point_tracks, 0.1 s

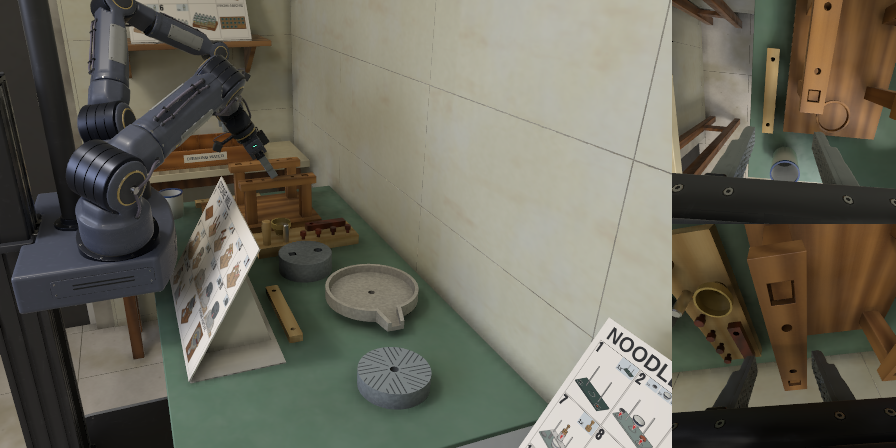R -193 -159 1666, 47 73 50, -30 -40 86, 56. L -355 -312 1795, 4 91 42, 35 39 -86, 59. Base. Camera 726, 1 -91 -41
0: (246.8, 136.2, 1.606)
1: (271.9, 173.2, 1.633)
2: (266.6, 164.9, 1.699)
10: (218.2, 86.1, 1.744)
11: (225.1, 127.3, 1.761)
12: (220.7, 121.3, 1.829)
base: (0.000, 0.000, 0.000)

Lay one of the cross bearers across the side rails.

0: (245.3, 132.8, 1.577)
1: (269.1, 171.8, 1.598)
2: (267.6, 162.3, 1.666)
10: (213.8, 101.6, 1.767)
11: (222.5, 141.7, 1.787)
12: (218.4, 135.6, 1.852)
